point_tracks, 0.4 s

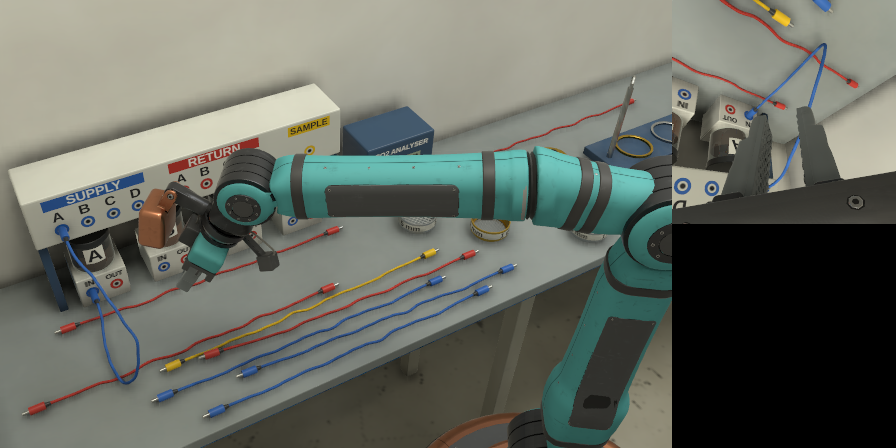R -230 81 1144, -50 59 63, -16 66 -74, 21. Camera 1056, 1 -74 -67
0: (218.2, 230.3, 1.068)
1: (191.5, 266.1, 1.159)
2: (183.3, 284.8, 1.129)

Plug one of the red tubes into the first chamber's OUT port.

0: (246.4, 252.6, 1.155)
1: (214.2, 293.1, 1.231)
2: (215.6, 311.3, 1.201)
